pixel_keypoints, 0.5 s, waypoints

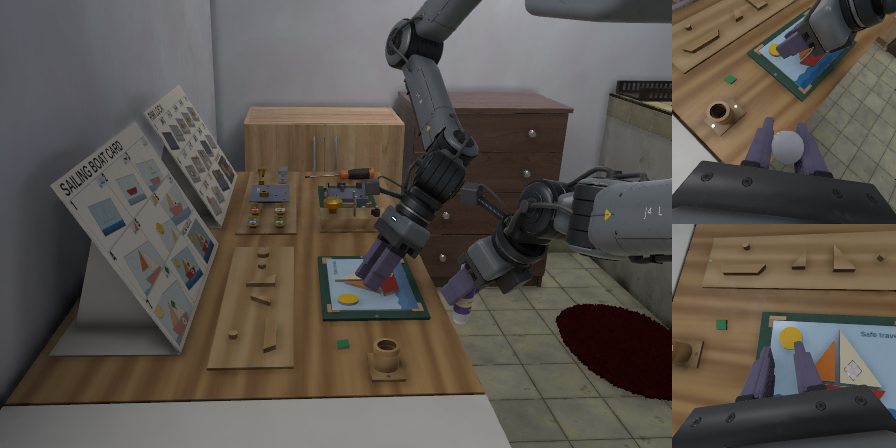R 56 91 1042, -56 82 12, -30 -34 89, 28. L 182 96 891, -39 54 74, 80 -21 57, 29. Base. Camera 508, 2 -94 -35

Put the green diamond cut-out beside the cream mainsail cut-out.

R553545391513650393504627398 L689558471645615470628625477 B500499500
